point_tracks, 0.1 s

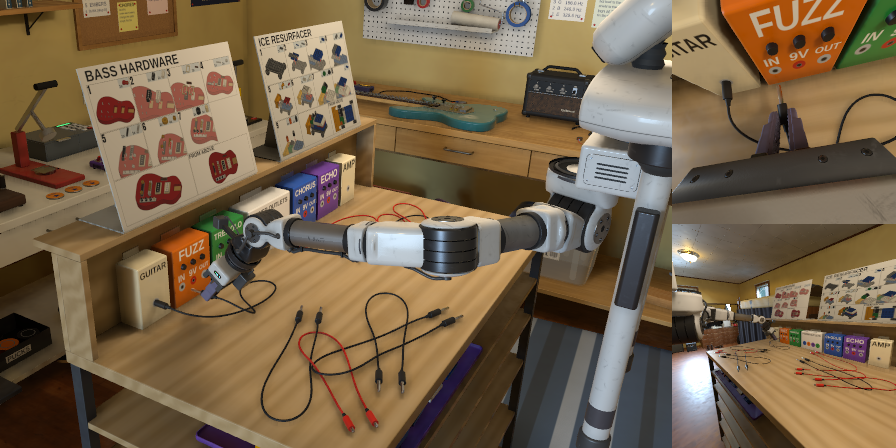R -257 140 1421, -56 59 59, 49 -33 80, 12. Base. Camera 1600, 3 -92 -39
0: (237.8, 258.6, 1.350)
1: (205.1, 294.4, 1.408)
2: (215.1, 287.9, 1.434)
base: (0.000, 0.000, 0.000)

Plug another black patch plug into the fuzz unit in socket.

0: (234.2, 258.6, 1.355)
1: (203.4, 292.9, 1.417)
2: (209.7, 288.9, 1.433)
